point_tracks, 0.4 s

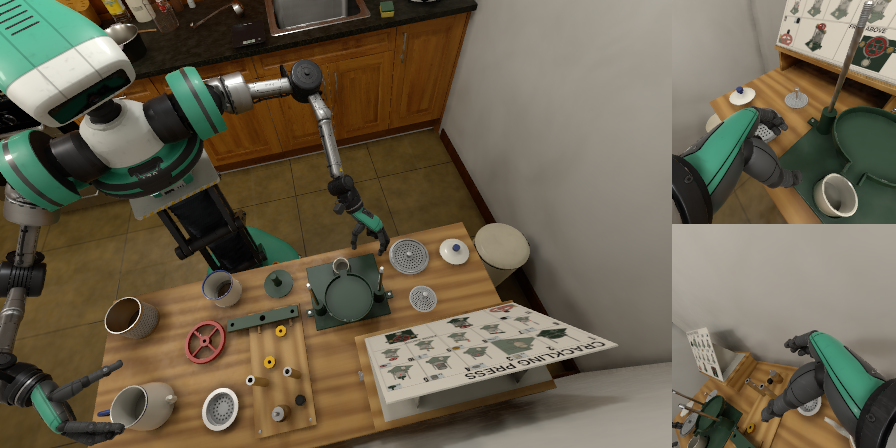R -441 344 608, 88 -10 46, 35 79 -50, 96, tips 15 -12 123, 21 106 124, 4 106 125, -13 107 122, -28 104 102. L 101 78 969, -6 86 50, -97 -16 17, 68, tips 15 -5 125, 24 -88 126, 6 -88 126, -10 -41 61, -21 -40 55. Base. Camera 1762, -9 -50 -86
0: (34.4, 418.4, 0.552)
1: (115.1, 365.1, 0.637)
2: (114.3, 427.5, 0.579)
3: (0.015, -0.012, 0.123)
4: (0.021, 0.106, 0.124)
5: (0.004, 0.106, 0.125)
6: (-0.013, 0.107, 0.122)
7: (-0.028, 0.104, 0.102)
10: (371.0, 214.3, 0.909)
11: (353.0, 245.0, 0.976)
12: (380.4, 249.8, 0.961)
13: (0.015, -0.005, 0.125)
14: (0.024, -0.088, 0.126)
15: (0.006, -0.088, 0.126)
16: (-0.010, -0.041, 0.061)
17: (-0.021, -0.040, 0.055)
base: (0.000, 0.000, 0.000)

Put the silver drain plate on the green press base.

0: (34.3, 418.4, 0.552)
1: (115.0, 365.0, 0.637)
2: (114.2, 427.4, 0.579)
10: (402.5, 216.1, 0.920)
11: (385.1, 244.7, 0.998)
12: (412.6, 246.2, 0.988)
13: (0.015, -0.004, 0.124)
14: (0.023, -0.088, 0.126)
15: (0.006, -0.089, 0.126)
16: (-0.010, -0.039, 0.065)
17: (-0.021, -0.039, 0.059)
